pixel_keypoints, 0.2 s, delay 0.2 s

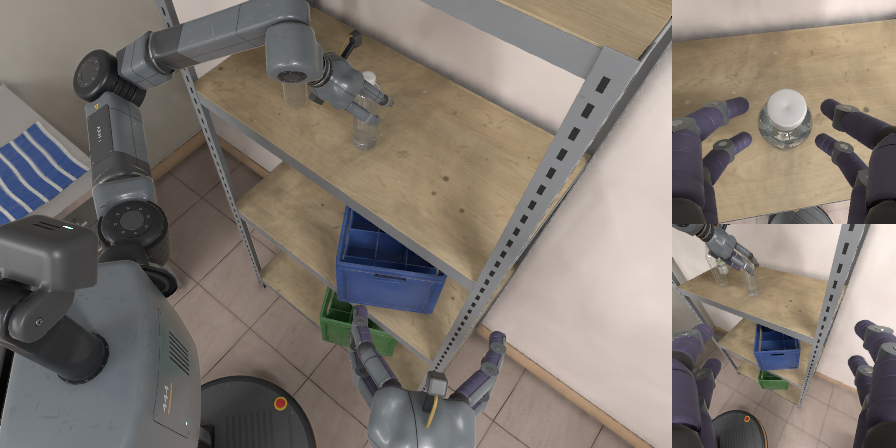R 114 152 640, 18 -51 84, 98 17 -11, 151, tips 22 -87 176, 22 87 176, -22 87 176, -22 -87 176. L 60 -265 1034, 50 3 86, 64 65 -40, 78, tips 22 49 176, 22 -48 176, -22 -48 176, -22 48 176. Camera 2132, -2 -52 -86

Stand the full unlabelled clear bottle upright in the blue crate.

R583789501 L500285501538323507517297495t500482500i500516500m500516500r500484500
